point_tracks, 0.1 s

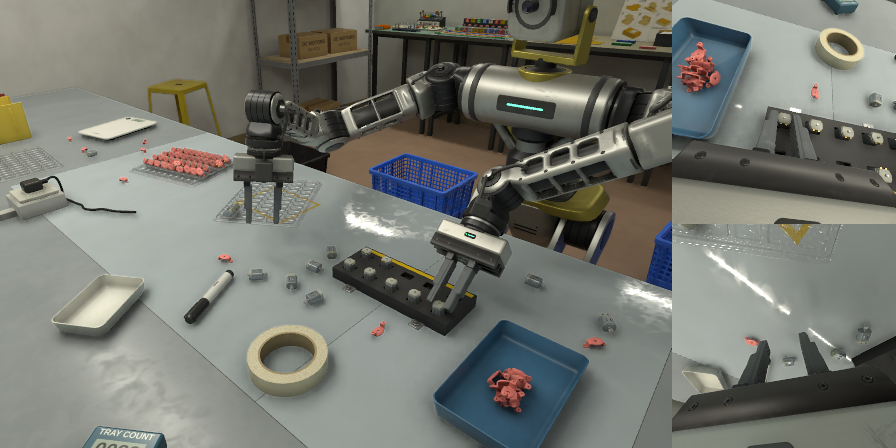R -144 -14 897, -6 96 26, 98 2 17, 42. L 165 118 708, -51 84 -19, -73 -31 60, 18. Base. Camera 486, -2 -88 -48
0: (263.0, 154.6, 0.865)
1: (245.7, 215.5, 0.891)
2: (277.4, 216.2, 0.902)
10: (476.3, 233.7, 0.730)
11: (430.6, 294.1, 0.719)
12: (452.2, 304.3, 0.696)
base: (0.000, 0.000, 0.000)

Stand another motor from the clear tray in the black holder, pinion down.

0: (249.5, 146.2, 0.906)
1: (234.8, 204.2, 0.939)
2: (264.9, 205.4, 0.942)
10: (476.2, 234.1, 0.730)
11: (435.6, 296.9, 0.714)
12: (447.0, 302.3, 0.702)
